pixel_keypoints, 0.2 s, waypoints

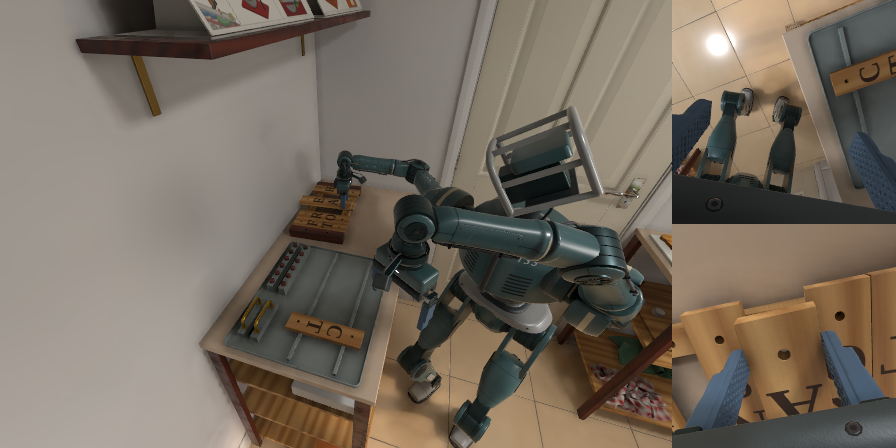R 39 -100 1385, 1 80 60, -22 59 -78, 58. L 126 158 609, 1 80 60, -61 -47 63, 110. Base. Camera 854, -1 -80 -60

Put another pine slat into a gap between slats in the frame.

R508430503509459499506471507 L569551499 B500500500
